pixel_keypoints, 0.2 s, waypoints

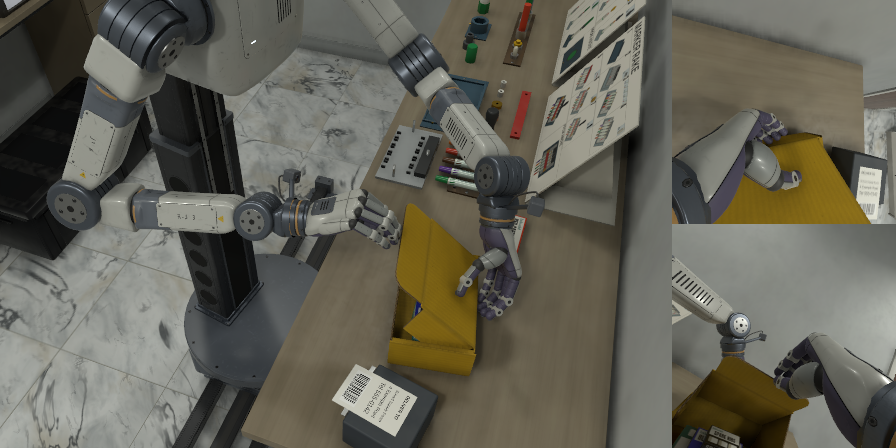R 92 10 1010, 85 45 26, 49 -51 -71, 0, tips 15 39 125, 21 51 126, 4 51 125, -12 55 121, -28 53 109. L 246 135 1074, -61 80 -2, -72 -56 -41, 60, tips 15 -9 124, 21 -84 125, 4 -84 125, -13 -85 122, -28 -87 109. Base. Camera 986, 0 -67 -74

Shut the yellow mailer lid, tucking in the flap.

R497462504t500503499i500498499m500499500r500496500l501501500 L679532500625597501652630499t499500500m500500500r500500500l500500500 B500500500
